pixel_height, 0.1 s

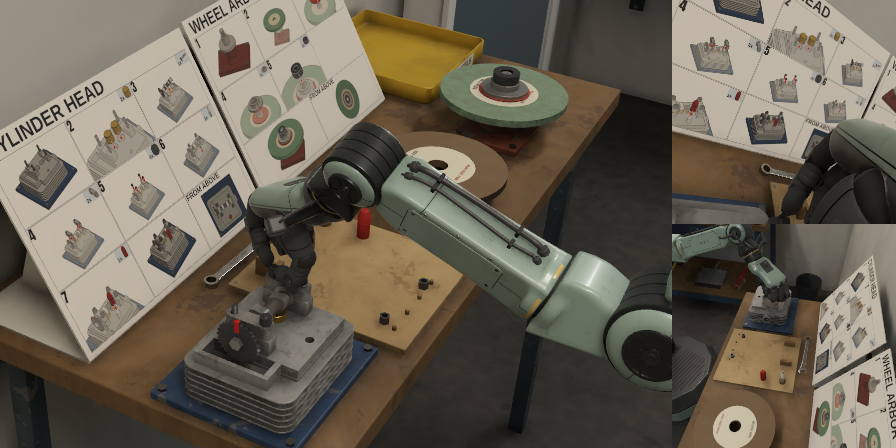R -31 807 1119, -4 100 6, -53 -7 84, 5, tips 22 39 129, 24 74 130, 8 53 90, -13 48 80. Camera 918, 3 55 84, 100 -5 0

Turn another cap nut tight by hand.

R274273111500500500499t500500500i500500500m500500500r500500500
